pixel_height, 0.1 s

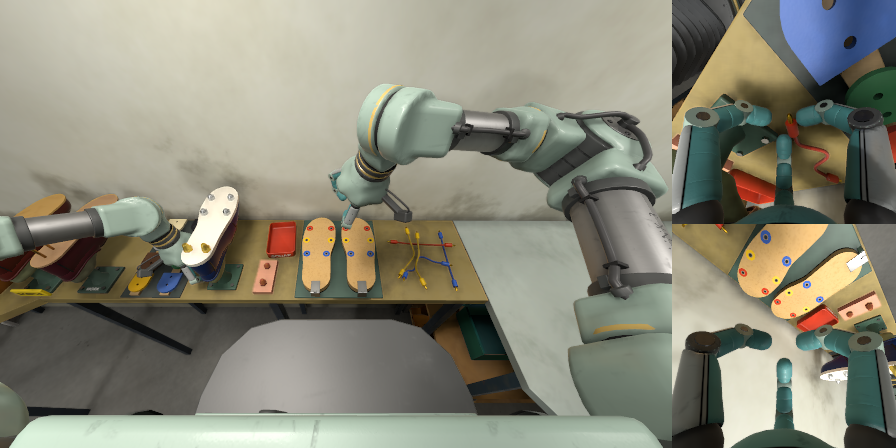R 30 340 349, -18 92 36, -96 -8 -28, 29, tips 0 -23 133, 19 12 133, -19 12 133. L -375 578 330, 17 98 3, -96 16 21, 30, tips 0 23 132, 20 -11 133, -20 -11 133. Base. Head 0 49. Camera 584, 0 75 66, 100 0 0

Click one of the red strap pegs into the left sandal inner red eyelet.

R349205244500500500501t500500500i500500500m500500500 L207268003500507500496t500496500i497501500m503501500 B500500500
